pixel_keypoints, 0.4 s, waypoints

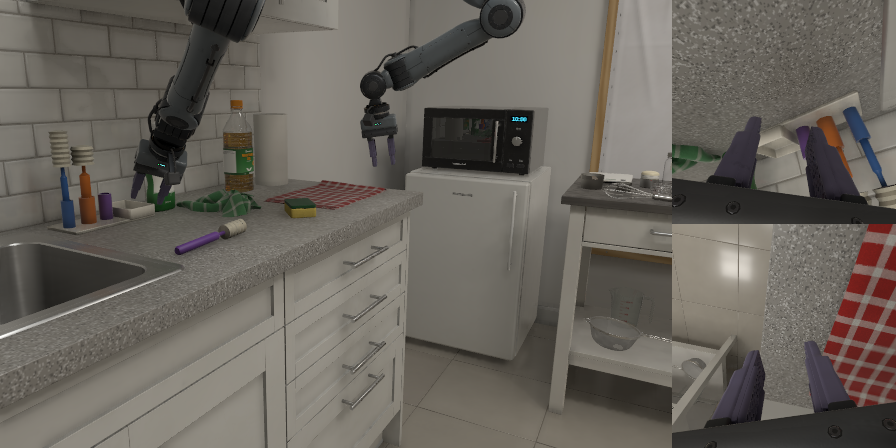R 133 -177 1537, 16 93 33, -98 9 20, 40. L -402 -65 1178, -47 66 59, -87 -22 -45, 44. Base. Camera 1220, 1 -97 -24

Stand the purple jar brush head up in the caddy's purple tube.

R541340500 L344386500318457493348469474 B500500500
